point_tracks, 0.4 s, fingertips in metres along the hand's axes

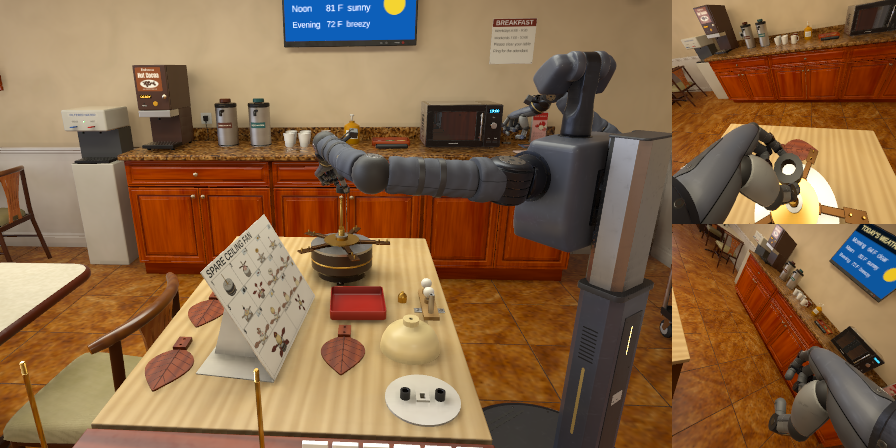R 677 -330 1785, -8 89 45, -53 -42 74, 16, tips 18 25 107, 17 69 108, 7 44 74, -10 40 66, -22 39 60. L 19 -121 1540, 42 78 46, 42 29 -86, 26, tips 15 -18 124, 14 -73 125, 7 -45 63, -10 -43 56, -22 -42 51. Base. Camera 1437, -1 -95 -32
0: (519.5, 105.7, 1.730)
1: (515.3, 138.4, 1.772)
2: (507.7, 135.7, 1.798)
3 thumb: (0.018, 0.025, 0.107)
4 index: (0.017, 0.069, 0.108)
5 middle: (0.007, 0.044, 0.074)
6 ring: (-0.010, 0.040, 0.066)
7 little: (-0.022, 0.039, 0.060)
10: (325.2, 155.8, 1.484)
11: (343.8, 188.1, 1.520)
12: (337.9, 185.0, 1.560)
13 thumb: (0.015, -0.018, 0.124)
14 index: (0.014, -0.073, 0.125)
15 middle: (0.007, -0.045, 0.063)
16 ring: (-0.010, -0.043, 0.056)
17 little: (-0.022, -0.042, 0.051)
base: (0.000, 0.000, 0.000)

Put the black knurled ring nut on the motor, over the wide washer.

0: (519.5, 105.8, 1.731)
1: (515.3, 138.5, 1.772)
2: (507.6, 135.7, 1.799)
3 thumb: (0.018, 0.024, 0.106)
4 index: (0.018, 0.069, 0.108)
5 middle: (0.007, 0.044, 0.073)
7 little: (-0.021, 0.039, 0.060)
10: (322.9, 157.8, 1.476)
11: (340.8, 189.7, 1.517)
12: (337.1, 187.7, 1.543)
13 thumb: (0.017, -0.039, 0.120)
14 index: (0.017, -0.052, 0.120)
15 middle: (0.007, -0.045, 0.062)
16 ring: (-0.011, -0.042, 0.056)
17 little: (-0.021, -0.041, 0.051)
